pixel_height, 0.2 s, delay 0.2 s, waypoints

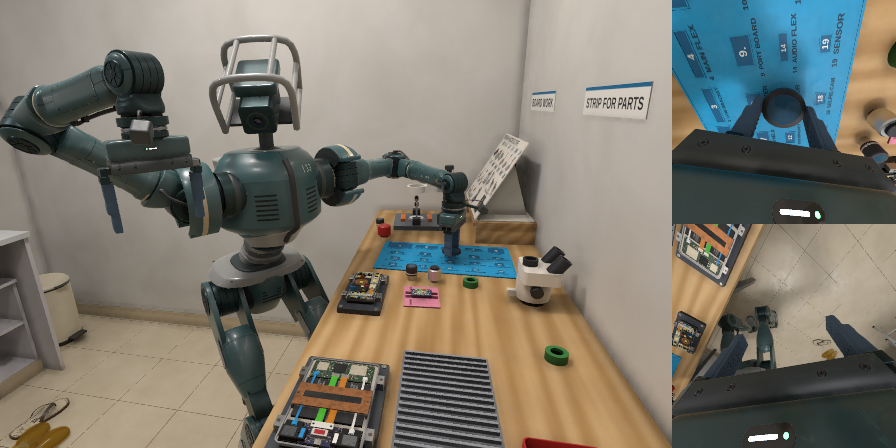R -282 152 587, 0 100 0, -81 0 -59, 110. L 341 440 1138, 0 100 -1, -56 -1 -83, 56. Base. Camera 484, -1 29 96, 100 5 0

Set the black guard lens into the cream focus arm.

R160215332 L450242044500500500491 B500500500
